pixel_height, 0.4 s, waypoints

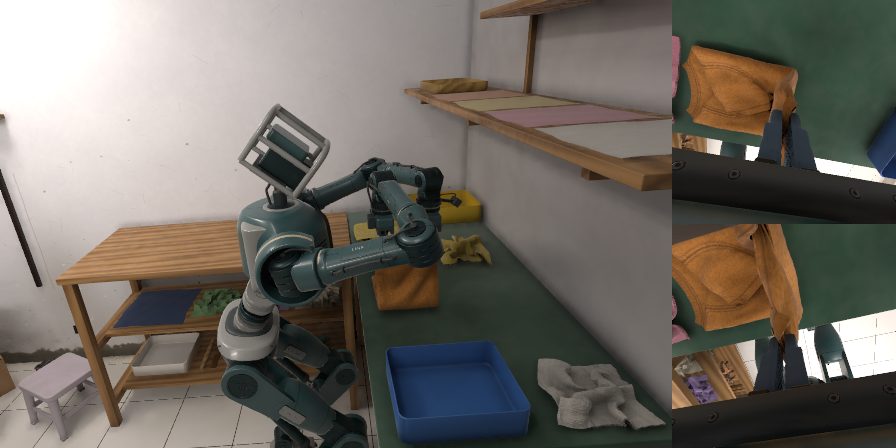R 103 527 1118, -1 100 0, 2 0 -100, 5. L 232 528 1119, 0 100 0, 2 0 -100, 7. Base. Camera 723, -3 36 93, 100 7 0

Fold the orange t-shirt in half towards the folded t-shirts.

R385254196500500500495 L430251194500500500499 B500526500
